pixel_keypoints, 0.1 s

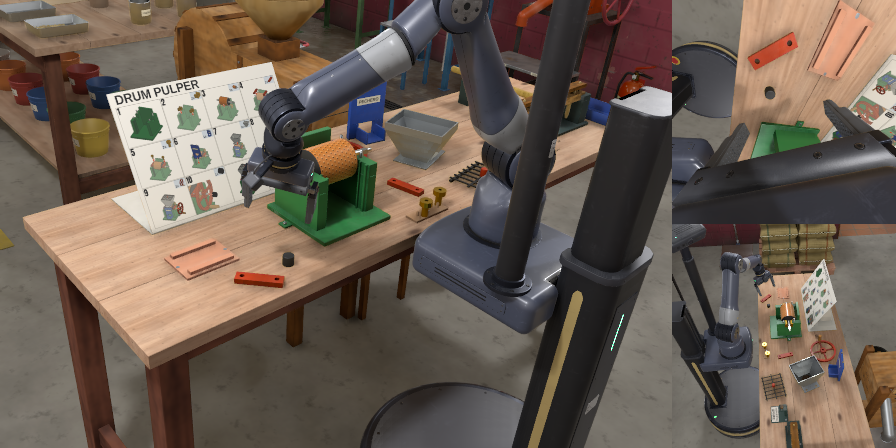R -109 -30 1282, -10 67 74, -96 -26 9, 110. Base. Camera 775, 6 -86 -51

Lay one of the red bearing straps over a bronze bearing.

R426440488462517490394503485 B500500500
